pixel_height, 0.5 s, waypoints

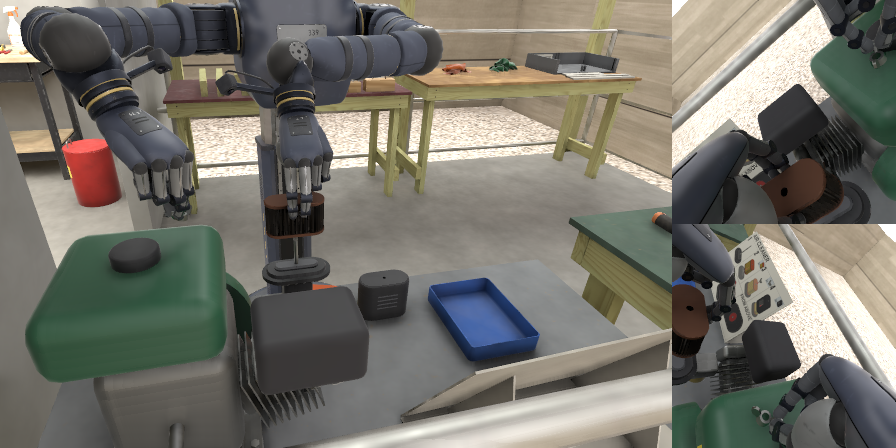R -210 266 518, 0 100 0, 86 0 -52, 0, tips 15 39 123, 17 53 125, 7 45 64, -10 43 57, -21 42 52. L -59 305 625, 1 100 0, -24 0 97, 37, tips 15 -21 124, 24 -73 126, 7 -73 125, -10 -40 59, -21 -40 53. Base. Camera 633, 1 48 88, 100 -2 0

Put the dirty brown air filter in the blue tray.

R173208367t501504499i501496499m500500500r500500500l500500500 L294180365500500500486t502485497i499507499m500508498r500498497l500498498 B500500500
